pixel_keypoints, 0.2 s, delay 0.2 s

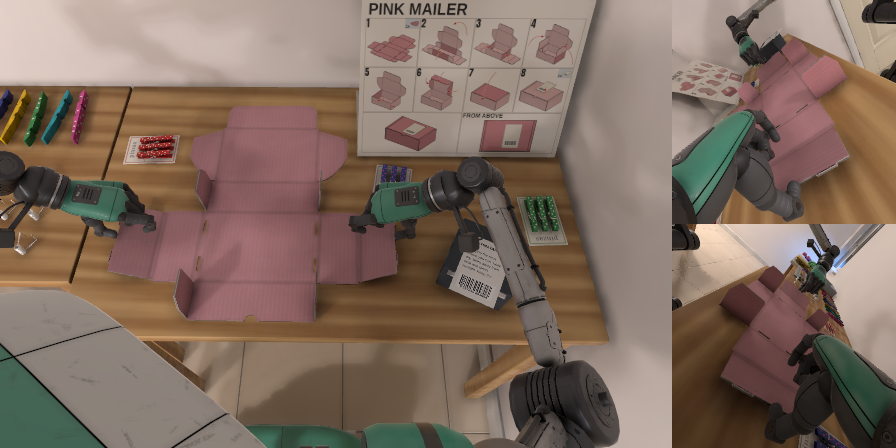R 76 20 833, -21 46 86, -98 -12 -18, 36, tips 17 10 109, 16 78 107, 6 44 75, -10 41 66, -21 39 60. L -373 17 843, 21 47 86, -98 10 19, 38, tips 17 -8 110, 16 -78 108, 6 -44 75, -10 -41 66, -21 -39 60. Base. Camera 781, 0 -49 -87

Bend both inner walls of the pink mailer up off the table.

R537463492529515491506511493t498512495i500500500m500500500r500500500l500500500 L281459489313511488333508490t497484492i500500500m500499500r500500500l500500500 B500500501
